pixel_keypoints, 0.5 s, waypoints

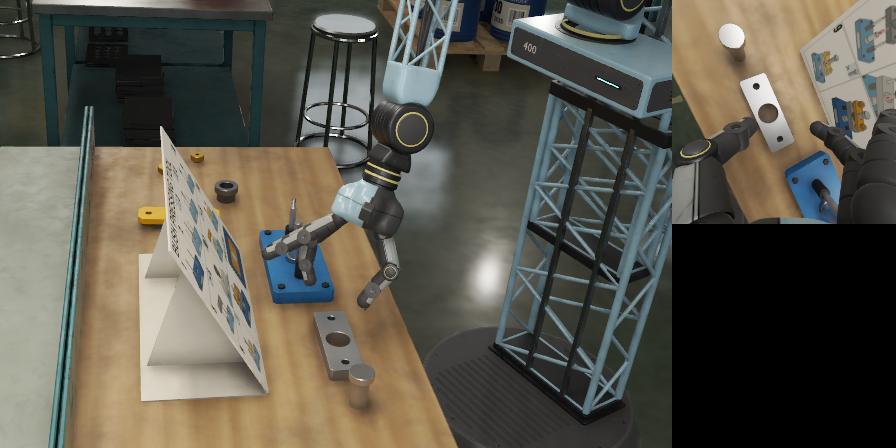R 5 99 1495, -36 92 13, -92 -37 9, 72, tips 0 -49 175, 30 122 159, 0 46 178, -30 125 157. Camera 928, 9 -87 -49

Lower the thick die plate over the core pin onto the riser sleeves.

R513529499532638512474633493t500500500i500503497m500500500r500500500
